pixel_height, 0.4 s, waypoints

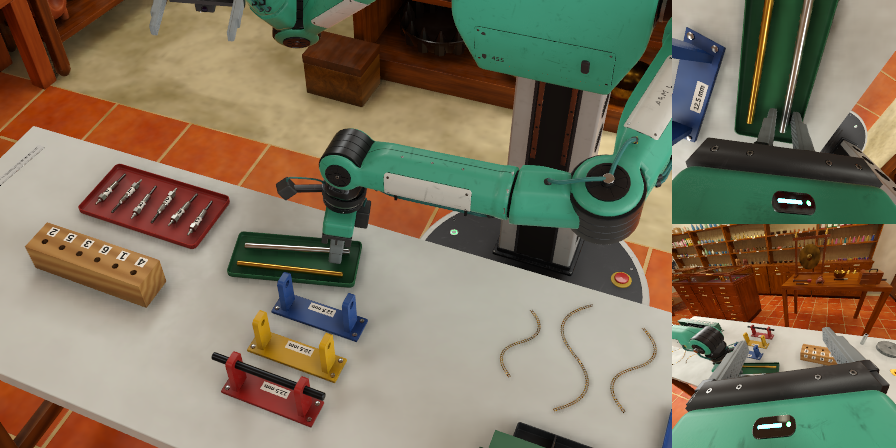R -272 750 1132, -11 21 -97, -99 -10 9, 110. L -69 1071 945, -14 99 2, 13 0 99, 22. Camera 1089, -5 73 68, 100 7 0

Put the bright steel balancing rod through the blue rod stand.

R192027339500500500500 L336246022500500500478
